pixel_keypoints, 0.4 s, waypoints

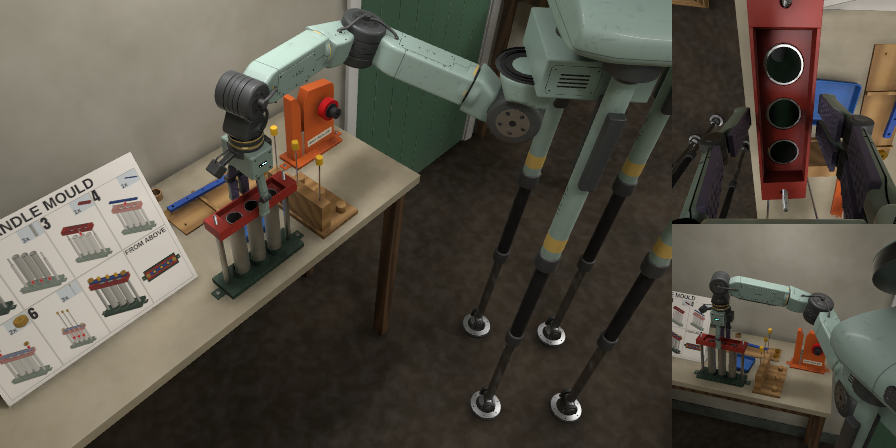R -167 -50 1149, -5 66 75, -72 -54 43, 62. Base. Camera 1003, 1 -69 -73

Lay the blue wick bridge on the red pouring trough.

R410380486422459494406440481 B500500500
